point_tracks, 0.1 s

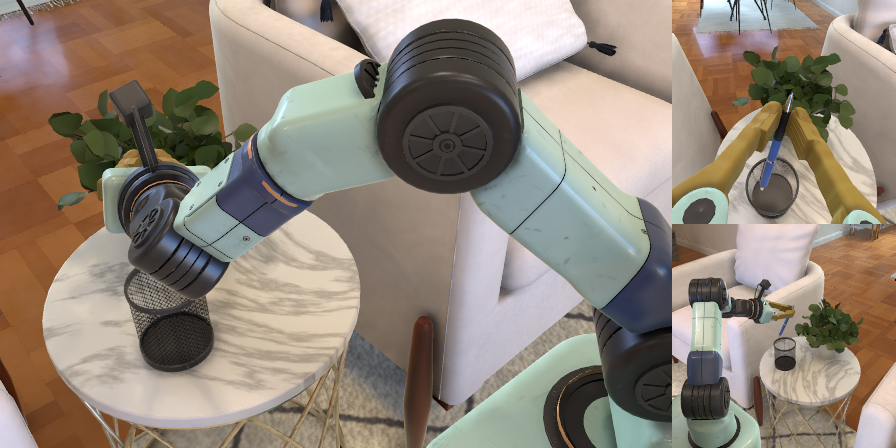R -176 -52 679, -33 -31 89, 94 -5 33, 8. Camera 1104, -1 -76 -65
0: (161.8, 203.4, 0.572)
1: (131.2, 167.3, 0.674)
2: (161.5, 166.5, 0.683)

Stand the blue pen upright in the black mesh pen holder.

0: (151.9, 215.3, 0.572)
1: (125.2, 169.4, 0.673)
2: (152.8, 165.9, 0.680)
